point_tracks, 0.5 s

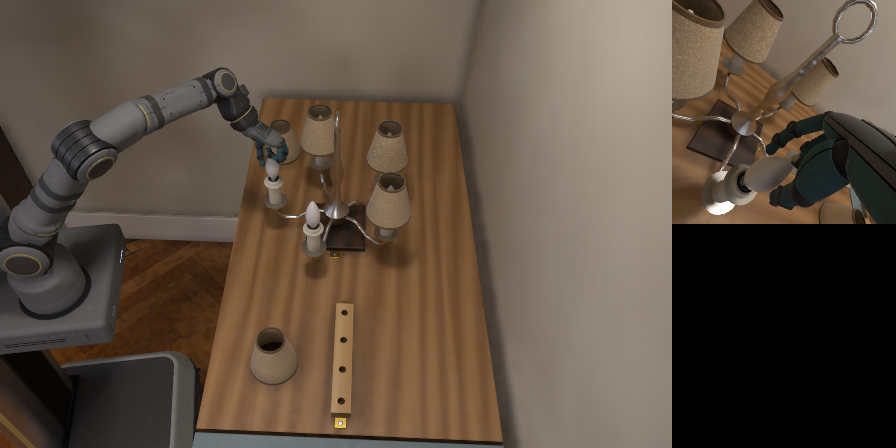R -146 -145 1356, -2 64 77, 93 30 -22, 13, tips 0 20 104, 27 55 105, 6 37 59. Base. Camera 1165, 1 -65 -76
0: (267.9, 119.6, 1.263)
1: (264.9, 158.0, 1.359)
2: (277.8, 162.0, 1.352)
3: (0.000, 0.020, 0.104)
4: (0.027, 0.055, 0.105)
5: (0.006, 0.037, 0.059)
base: (0.000, 0.000, 0.000)

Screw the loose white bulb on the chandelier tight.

0: (267.9, 119.8, 1.264)
1: (267.4, 159.0, 1.358)
2: (275.2, 161.4, 1.354)
3: (0.011, 0.032, 0.103)
4: (0.020, 0.041, 0.102)
